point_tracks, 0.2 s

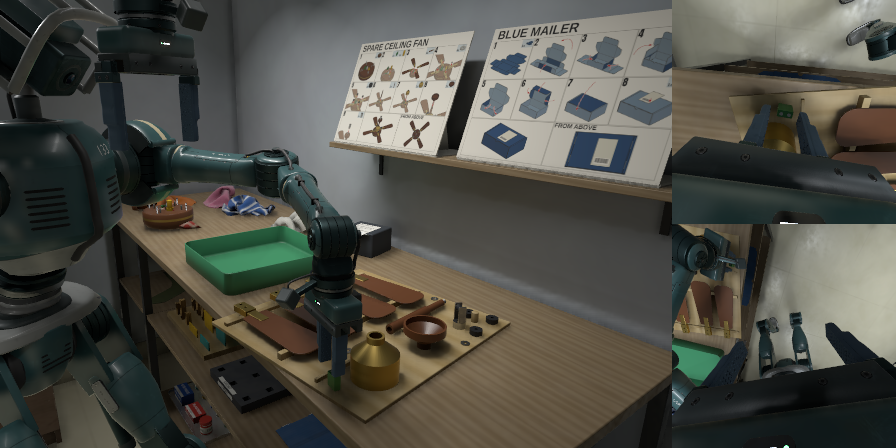R -221 -109 595, -1 96 26, -40 24 -88, 110. L -7 220 772, -1 96 27, -47 -24 85, 38. Base. Camera 477, 1 -96 -26
0: (147.2, 31.1, 0.563)
1: (191.5, 131.1, 0.652)
2: (114.3, 139.3, 0.537)
10: (331.2, 290.7, 0.740)
11: (322.4, 351.3, 0.797)
12: (338.9, 368.7, 0.748)
base: (0.000, 0.000, 0.000)

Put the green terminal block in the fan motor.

0: (147.1, 31.1, 0.563)
1: (191.4, 131.1, 0.652)
2: (114.1, 139.4, 0.537)
10: (331.8, 291.3, 0.741)
11: (323.4, 352.1, 0.797)
12: (339.9, 369.3, 0.748)
